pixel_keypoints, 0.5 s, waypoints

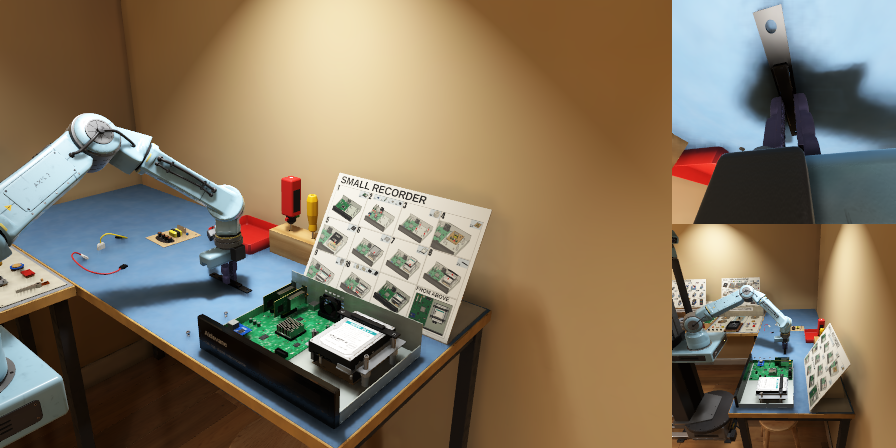R -264 132 1365, -1 93 37, -63 28 -72, 11. Base. Camera 656, 2 -93 -37

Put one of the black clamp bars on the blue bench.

R392517503399580500393584506 B500500500
